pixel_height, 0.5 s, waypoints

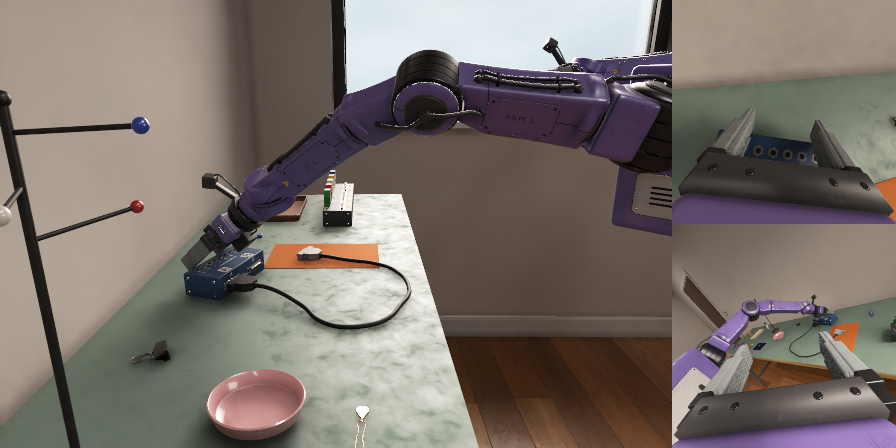R 420 43 1136, -82 7 -57, -53 32 79, 94. L -265 338 927, -70 66 29, 38 0 93, 79. Camera 392, -1 29 96, 100 2 0

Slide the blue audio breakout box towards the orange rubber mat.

R529084349 L241264044495485487500
